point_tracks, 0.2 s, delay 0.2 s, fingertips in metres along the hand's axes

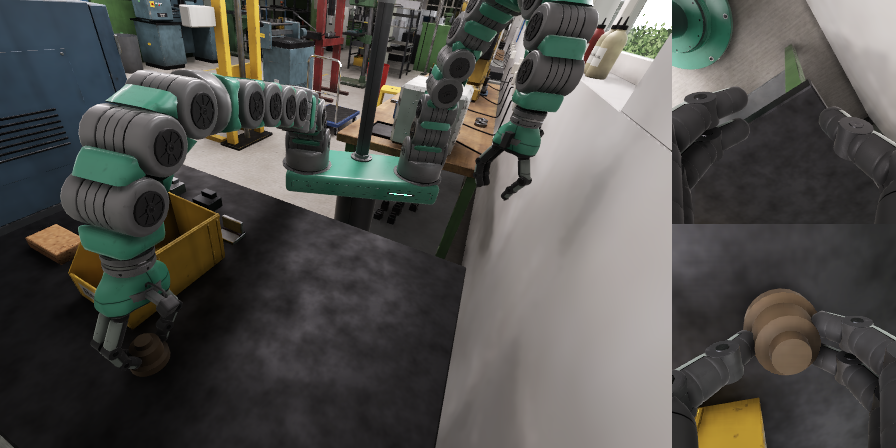R -293 185 464, -14 89 44, -44 34 -83, 32, tips 0 -25 145, 12 25 146, -12 24 146. L 371 -88 703, -10 80 59, 46 57 -69, 46, tips 0 32 146, 12 -31 147, -12 -31 147. Camera 512, 10 -80 -59
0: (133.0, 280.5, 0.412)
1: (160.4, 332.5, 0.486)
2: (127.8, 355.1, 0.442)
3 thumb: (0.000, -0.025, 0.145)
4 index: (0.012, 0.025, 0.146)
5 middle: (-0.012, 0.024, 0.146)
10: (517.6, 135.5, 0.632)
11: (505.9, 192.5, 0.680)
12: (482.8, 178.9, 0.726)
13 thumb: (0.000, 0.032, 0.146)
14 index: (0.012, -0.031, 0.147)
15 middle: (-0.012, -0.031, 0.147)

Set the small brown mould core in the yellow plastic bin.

0: (120.4, 230.1, 0.377)
1: (142.9, 300.8, 0.438)
2: (116.3, 314.5, 0.407)
3 thumb: (0.000, -0.012, 0.142)
4 index: (0.012, 0.016, 0.144)
5 middle: (-0.012, 0.014, 0.144)
10: (517.6, 135.5, 0.632)
11: (506.0, 192.5, 0.680)
12: (482.7, 178.8, 0.726)
14 index: (0.012, -0.032, 0.147)
